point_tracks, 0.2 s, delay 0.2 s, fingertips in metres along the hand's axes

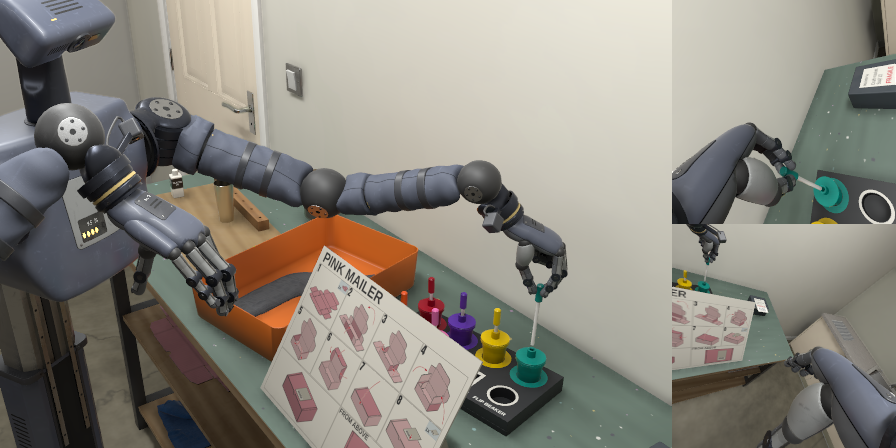R -184 81 886, 2 90 44, 97 8 -21, 96, tips 15 -12 123, 21 106 124, 4 106 125, -13 107 122, -28 104 102. L 355 111 1282, 8 90 44, -99 0 17, 4, tips 14 -37 124, 24 -54 125, 6 -57 126, -10 -43 56, -22 -41 51. Base. Camera 1783, -2 -90 -44
0: (170.8, 199.3, 0.833)
1: (138.3, 285.1, 0.898)
2: (228.0, 294.8, 0.874)
3 thumb: (0.015, -0.012, 0.123)
4 index: (0.021, 0.106, 0.124)
5 middle: (0.004, 0.106, 0.125)
6 ring: (-0.013, 0.107, 0.122)
7 little: (-0.028, 0.104, 0.102)
10: (541.7, 225.2, 1.229)
11: (531.3, 286.6, 1.284)
12: (545.4, 286.8, 1.280)
13 thumb: (0.014, -0.037, 0.124)
14 index: (0.024, -0.054, 0.125)
15 middle: (0.006, -0.057, 0.126)
16 ring: (-0.010, -0.043, 0.056)
17 little: (-0.022, -0.041, 0.051)
base: (0.000, 0.000, 0.000)

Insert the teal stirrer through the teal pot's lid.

0: (170.7, 199.4, 0.833)
1: (138.2, 285.1, 0.898)
2: (227.9, 294.8, 0.874)
10: (538.6, 235.4, 1.235)
11: (530.4, 296.0, 1.290)
12: (542.2, 296.0, 1.286)
13 thumb: (0.014, -0.047, 0.120)
14 index: (0.023, -0.052, 0.124)
15 middle: (0.006, -0.050, 0.123)
17 little: (-0.021, -0.041, 0.052)
